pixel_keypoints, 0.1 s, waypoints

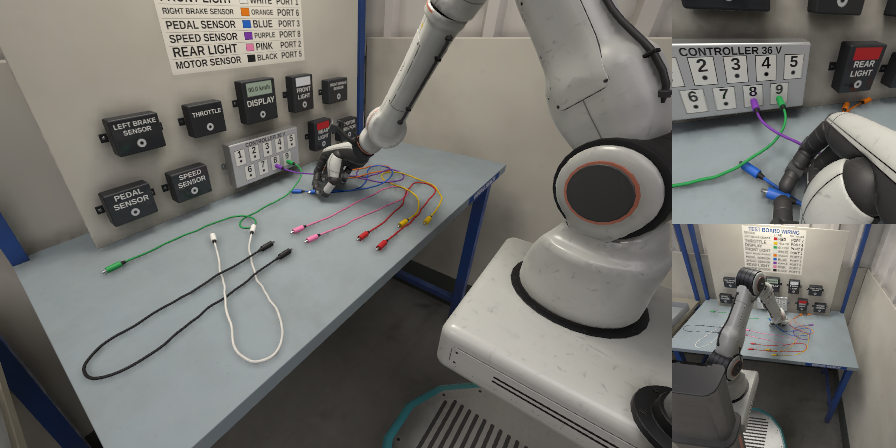R -57 -91 963, -47 82 33, -28 -49 83, 0, tips 24 52 155, 26 78 157, 9 64 89, -14 61 80, -31 59 73. Base. Camera 422, -2 -86 -52

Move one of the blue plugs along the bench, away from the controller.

R500384482481442478479437486t502513494i503488493m500501498r499501497l500500500 B500500500
